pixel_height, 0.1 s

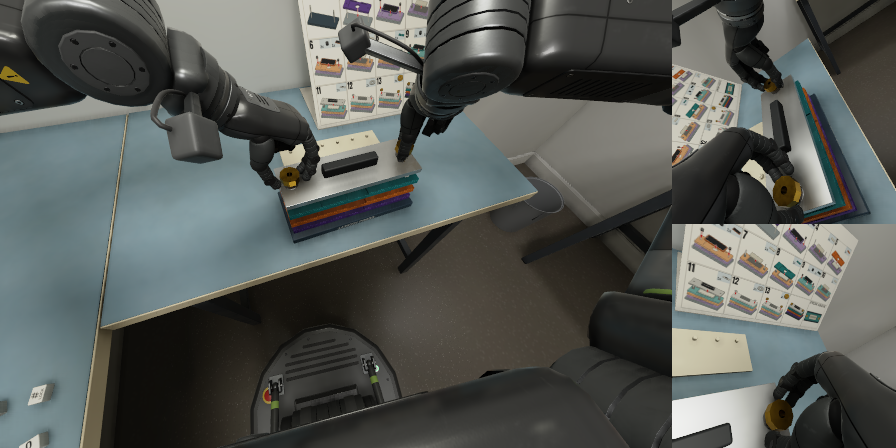R 134 273 314, 0 100 0, 37 0 93, 32, tips 14 23 124, 24 70 125, 6 69 125, -9 39 58, -22 39 53. L -60 275 236, 0 100 0, -85 0 -53, 32, tips 14 -23 124, 24 -71 125, 5 -70 125, -9 -40 58, -22 -40 53. Base. Camera 400, 4 87 48, 100 -5 0

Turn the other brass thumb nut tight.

R404144127500500500501t500500500i500501500m500503500r500500503l501500503 L288175124500500500502t500501500i500501500m500499500r499500501l500500500 B500500500
